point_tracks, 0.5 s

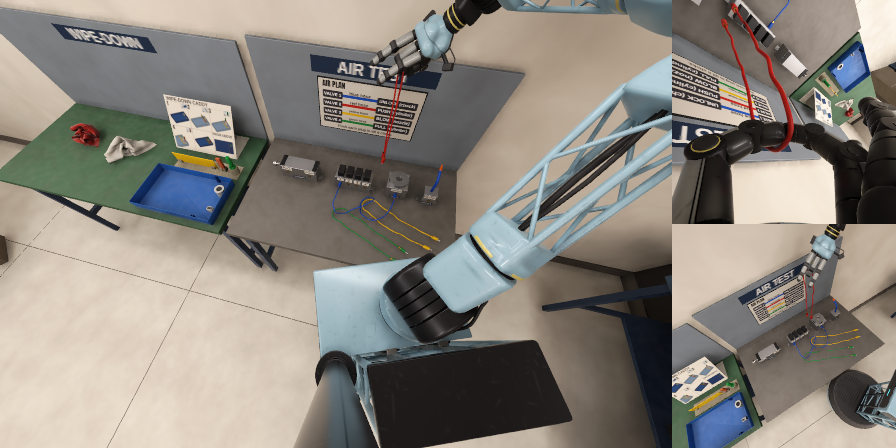R 207 -490 756, -52 19 83, -79 25 -55, 0, tips 0 -10 157, 30 95 176, 0 6 161, -30 94 176. Camera 1092, 0 -45 -89
0: (430.4, 40.9, 0.656)
1: (400.6, 72.3, 0.762)
2: (396.6, 71.7, 0.751)
3: (0.000, -0.010, 0.157)
4: (0.030, 0.095, 0.176)
5: (0.000, 0.006, 0.161)
6: (-0.030, 0.094, 0.176)

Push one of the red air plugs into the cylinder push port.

0: (430.6, 40.7, 0.656)
1: (400.7, 72.2, 0.761)
2: (396.7, 71.6, 0.750)
3: (0.000, 0.004, 0.148)
4: (0.030, 0.094, 0.176)
5: (0.000, -0.021, 0.141)
6: (-0.030, 0.095, 0.177)
